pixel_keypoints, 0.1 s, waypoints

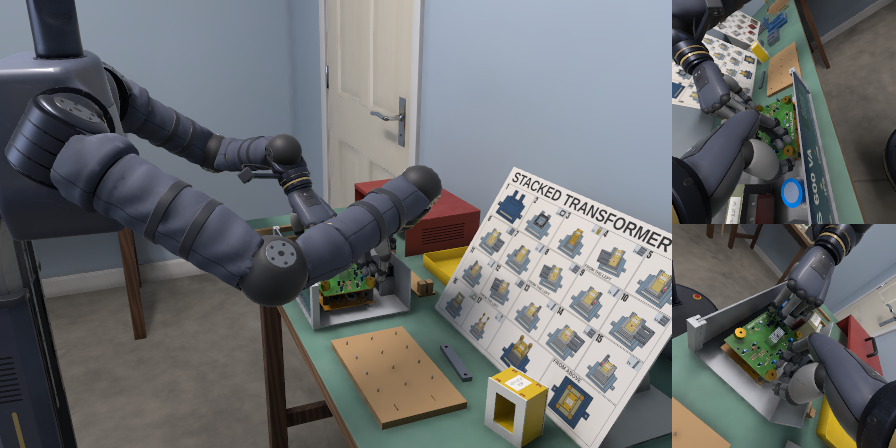R 73 91 1134, 2 92 38, -52 -31 79, 20, tips 15 29 124, 24 64 125, 6 64 125, -10 40 66, -21 39 60. L -52 68 1211, 1 93 36, -60 -28 75, 19, tips 13 -30 124, 24 -65 125, 6 -63 125, -10 -41 64, -21 -39 58. Base. Camera 1397, -2 -93 -37

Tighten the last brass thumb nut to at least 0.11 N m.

R536481497541576497530565494t500500500i503498499m500500500r500500499l500500499 L471465499467543501480554498t500500500i499501501m500499500r500500499l500500499 B500500500
